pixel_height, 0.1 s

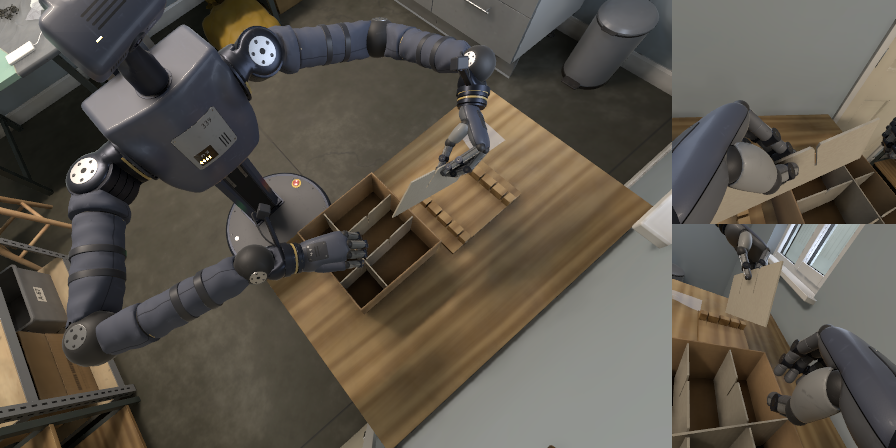R -65 688 197, 39 90 20, 90 -42 12, 19, tips 15 30 125, 21 64 125, 4 63 125, -12 64 122, -27 66 109. L 147 652 350, -63 57 -52, -59 8 80, 0, tips 15 -37 125, 21 -51 126, 4 -51 125, -13 -50 122, -28 -49 109. Base. Camera 924, -13 93 34, 99 14 0

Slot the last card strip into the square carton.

R351246254526514497501t500499500i500501500m500500500r500500500l500499500 L438174290489501514500t500490497i500503499m500501500r501501500l500500500 B500500500
